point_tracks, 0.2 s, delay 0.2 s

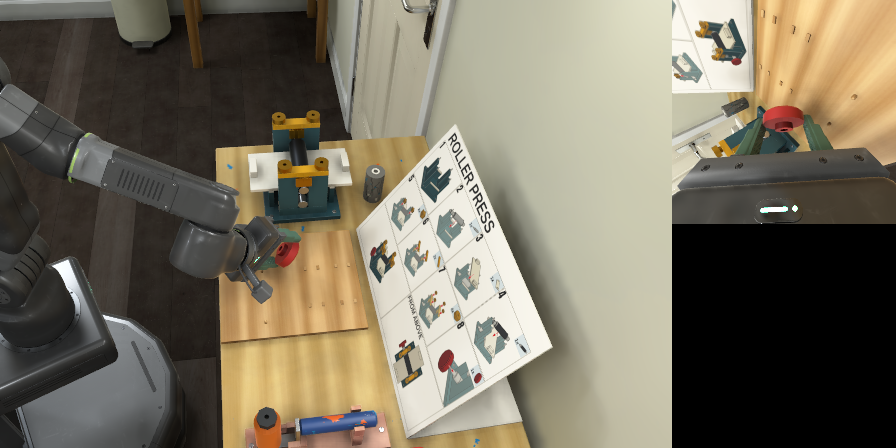R -96 46 1086, 46 4 89, -64 71 29, 54. Base. Camera 937, 5 -63 -77
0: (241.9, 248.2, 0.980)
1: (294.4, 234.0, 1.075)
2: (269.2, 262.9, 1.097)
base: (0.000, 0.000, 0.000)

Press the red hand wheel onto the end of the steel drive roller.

0: (239.8, 251.2, 0.980)
1: (285.1, 234.3, 1.082)
2: (281.1, 269.8, 1.083)
